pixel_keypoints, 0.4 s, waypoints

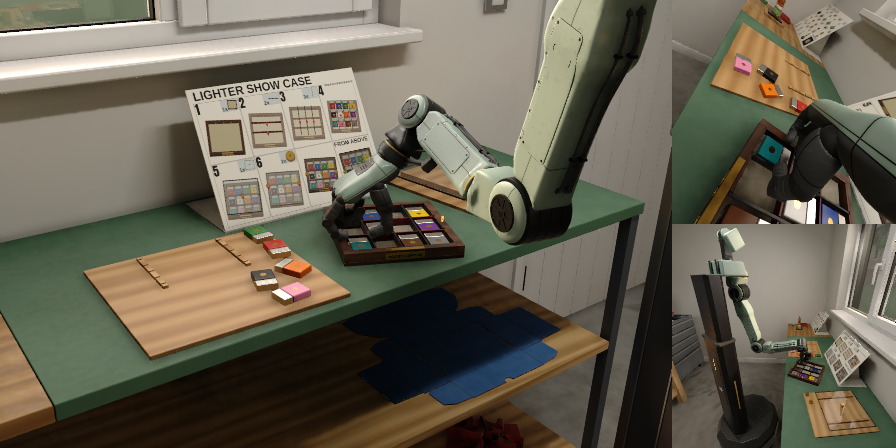R 44 29 1450, 1 91 42, -99 7 -14, 23, tips 22 27 129, 22 85 131, 8 52 89, -14 49 79. Base. Camera 629, 1 -92 -40

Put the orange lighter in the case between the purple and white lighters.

R495407466506495469486502461t500500500i500499500m500500500r500500500 B500500500
